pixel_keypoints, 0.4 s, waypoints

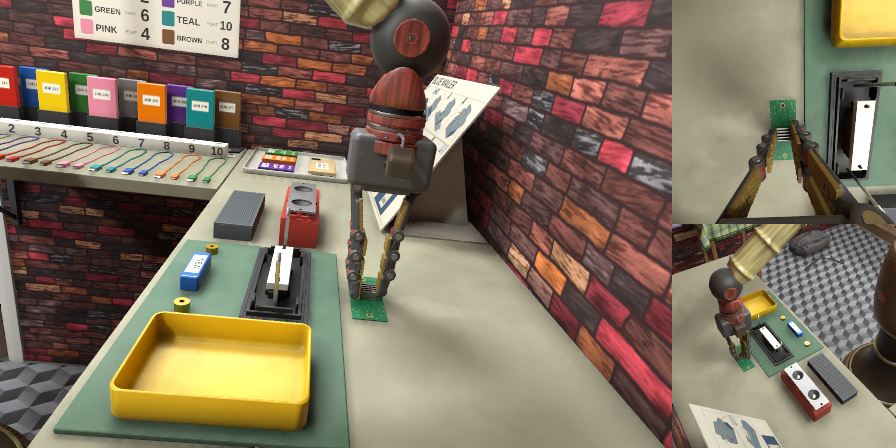R 41 67 571, -13 93 35, -99 -11 -7, 21. Camera 286, 12 -93 -35

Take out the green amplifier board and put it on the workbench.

R548445502553585503510578501
